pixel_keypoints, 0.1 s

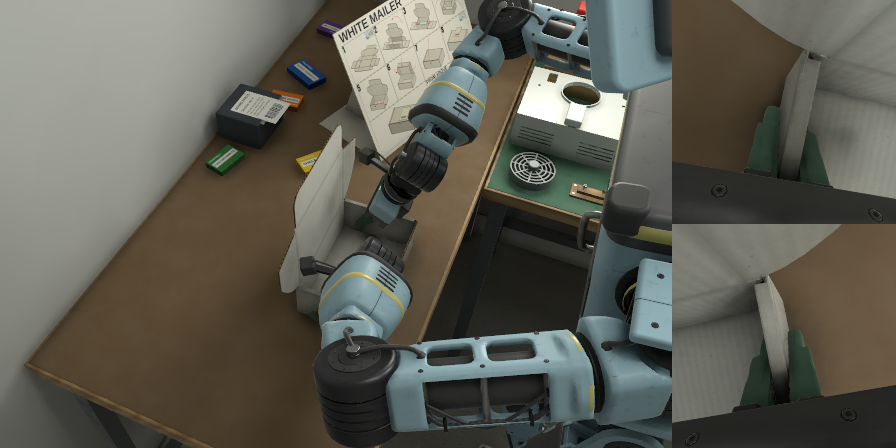R 55 -10 1292, -46 43 78, 37 -70 61, 9. L -31 157 1168, -45 44 78, 36 -71 61, 9. Base. Camera 1015, 1 -65 -76

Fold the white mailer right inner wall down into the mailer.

R555463518522514515528496518 L511599510484627508479642511 B500500500
